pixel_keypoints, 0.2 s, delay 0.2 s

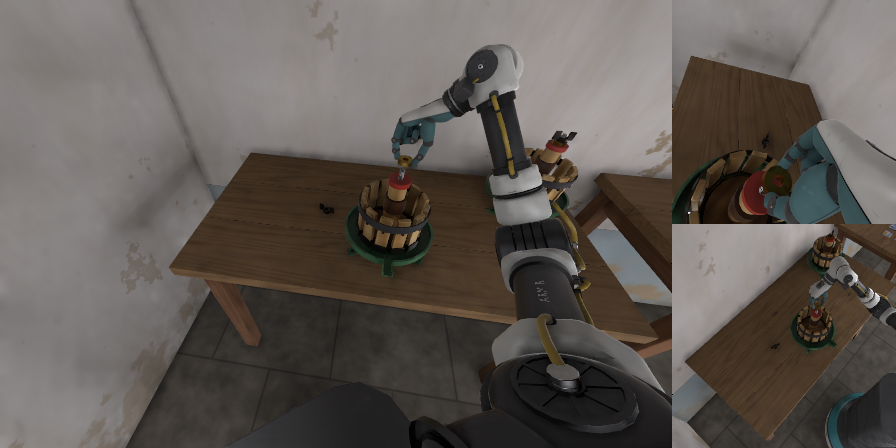R 165 -158 601, -13 78 61, -79 -46 41, 18, tips 16 23 125, 15 67 125, 6 45 63, -10 43 56, -22 42 51. Base. Head -26 43. Camera 632, 2 -69 -72

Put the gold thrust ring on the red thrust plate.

R583327517571408520562403509t501509498i501491498m500500500r500499500l500500500 B500500500 E500500
